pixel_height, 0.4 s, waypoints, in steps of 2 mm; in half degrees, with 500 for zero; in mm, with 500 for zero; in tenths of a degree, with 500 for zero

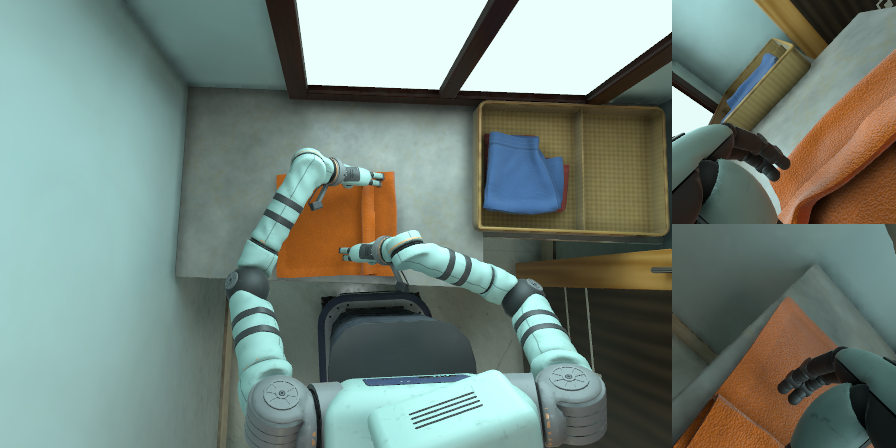R 69 1210 57, 7 100 -1, -99 7 10, 61, tips 13 2 104, 18 76 105, 3 76 105. L 74 1209 238, 20 98 1, -98 20 -6, 60, tips 13 -3 104, 18 -76 105, 3 -75 105. Base. Camera 1989, 0 99 11, 100 0 0

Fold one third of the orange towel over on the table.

R359256389501504507499t500501500i500500500m500500500 L361183390499498519501t500500500m500500500 B500500500
